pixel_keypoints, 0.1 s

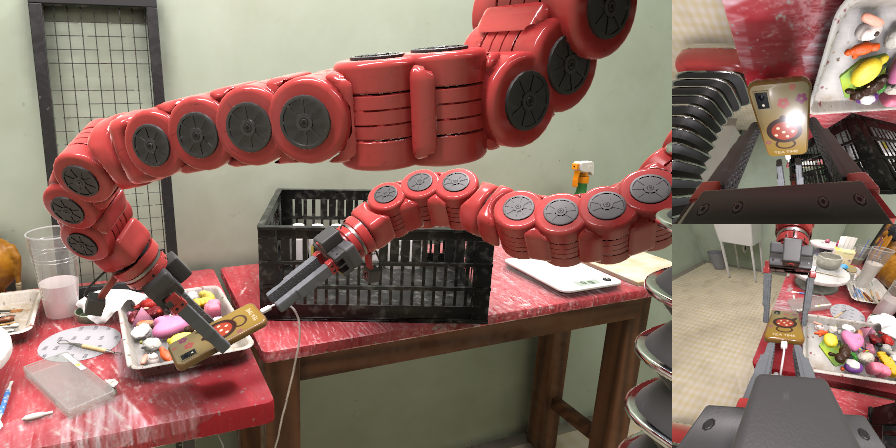R -88 116 888, -77 59 -24, -46 -26 85, 26. L -184 160 850, 53 69 50, -46 -26 85, 72. Camera 484, 1 -96 -27

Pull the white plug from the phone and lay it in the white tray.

R494548495441627495429611495 L322582499370641495385676505
